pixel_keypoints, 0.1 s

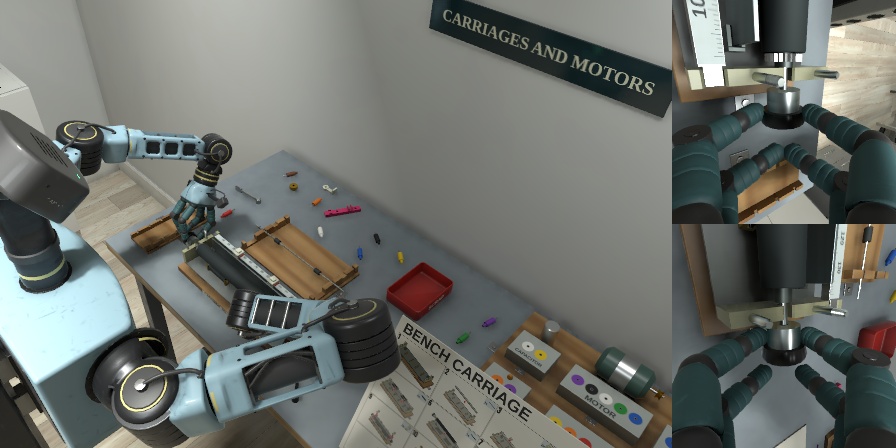R -86 224 1203, 31 31 90, 60 -80 7, 24, tips 19 -20 131, 19 20 131, -19 18 131, -19 -19 131. L -368 21 1415, -35 92 19, -57 -5 -82, 28, tips 19 21 130, 19 -23 131, -19 -7 126, -19 7 126. Base. Camera 1039, 3 -75 -66

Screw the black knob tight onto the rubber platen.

R444628505455665499464649502t500504499i500492497m500494498r500506498 L360447488345514506356512496t499490497i497517495m500501499r500499499 B500500500
